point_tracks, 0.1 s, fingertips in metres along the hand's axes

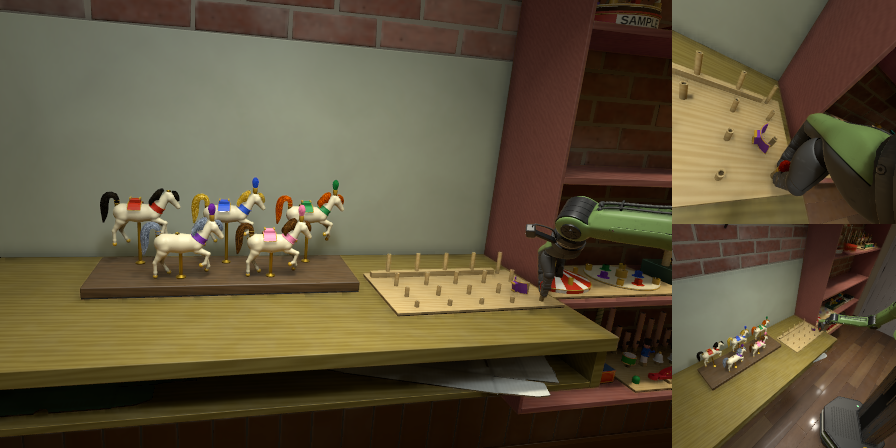R 469 146 1079, -6 96 29, 25 -27 93, 1, tips 15 32 124, 16 53 126, 7 43 69, -10 40 61. Base. Camera 412, 7 -97 -25
0: (552.3, 237.3, 1.044)
1: (543.0, 289.3, 1.069)
2: (541.6, 285.7, 1.089)
3 thumb: (0.015, 0.032, 0.124)
4 index: (0.016, 0.053, 0.126)
5 middle: (0.007, 0.043, 0.069)
6 ring: (-0.010, 0.040, 0.061)
base: (0.000, 0.000, 0.000)

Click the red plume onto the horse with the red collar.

0: (552.9, 234.3, 1.043)
1: (543.5, 286.4, 1.068)
2: (542.2, 282.9, 1.087)
3 thumb: (0.016, 0.043, 0.120)
4 index: (0.018, 0.040, 0.121)
5 middle: (0.007, 0.043, 0.067)
6 ring: (-0.010, 0.041, 0.059)
